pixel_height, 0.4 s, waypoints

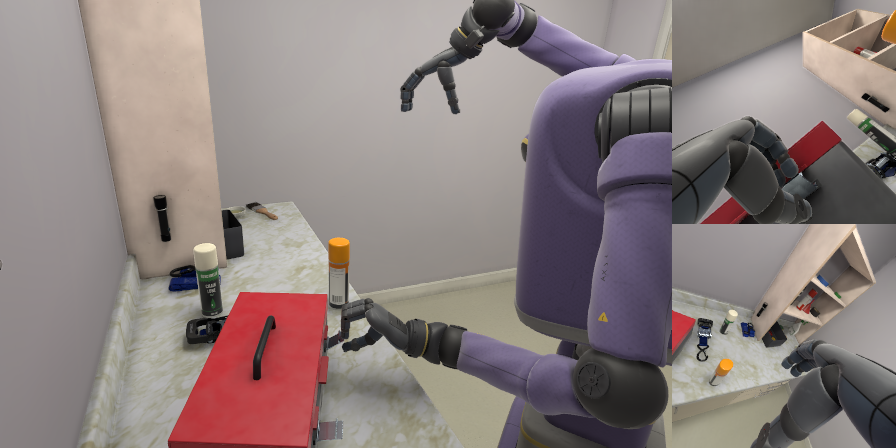R 190 115 920, 0 100 0, -85 0 53, 83, tips 17 -11 104, 26 92 107, 7 92 107. L 7 471 664, -91 41 5, 41 91 0, 16, tips 17 -1 105, 26 -33 94, 7 -33 94. Camera 573, 0 37 93, 100 0 0

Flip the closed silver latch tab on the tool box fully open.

R430105458500500500500 L339337084498500483501t500500500i500499501m500501500
